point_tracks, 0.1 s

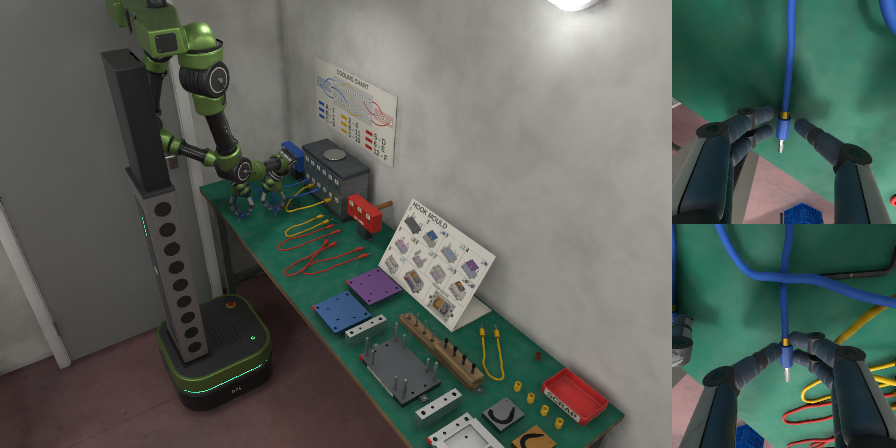R -274 -71 2337, 2 86 51, 97 -14 20, 8, tips 0 -11 142, 12 13 145, -12 15 145. L -418 -52 2358, -2 86 51, 96 16 -23, 23, tips 0 20 145, 12 -20 146, -12 -19 146. Base. Camera 2150, -1 -82 -57
0: (271.0, 182.6, 2.276)
1: (270.1, 207.4, 2.334)
2: (276.3, 206.5, 2.340)
3: (0.000, -0.011, 0.142)
4: (0.012, 0.013, 0.145)
5: (-0.012, 0.015, 0.145)
10: (239.9, 187.3, 2.297)
11: (246.2, 212.1, 2.353)
12: (237.4, 210.6, 2.363)
13: (0.000, 0.020, 0.145)
14: (0.012, -0.020, 0.146)
15: (-0.012, -0.019, 0.146)
base: (0.000, 0.000, 0.000)

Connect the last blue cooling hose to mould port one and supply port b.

0: (271.0, 182.6, 2.276)
1: (271.0, 207.3, 2.335)
2: (275.4, 206.7, 2.339)
3: (0.000, 0.009, 0.132)
4: (0.012, -0.003, 0.138)
5: (-0.012, -0.004, 0.137)
10: (239.9, 189.3, 2.301)
11: (245.5, 213.8, 2.358)
12: (238.2, 212.5, 2.367)
13: (0.000, 0.017, 0.144)
14: (0.012, -0.017, 0.146)
15: (-0.012, -0.017, 0.146)
